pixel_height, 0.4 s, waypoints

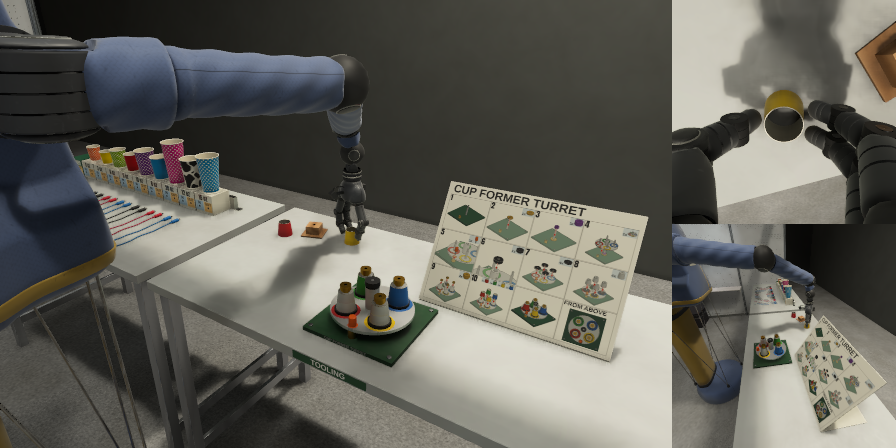R 43 666 1452, 0 100 0, -52 0 85, 48, tips 0 -36 177, 15 35 178, -15 35 178. Base. Camera 710, -1 40 91, 100 2 0

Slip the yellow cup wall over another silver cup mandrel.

R351229044500500500485t500505500i500494500m500490500 B500500500
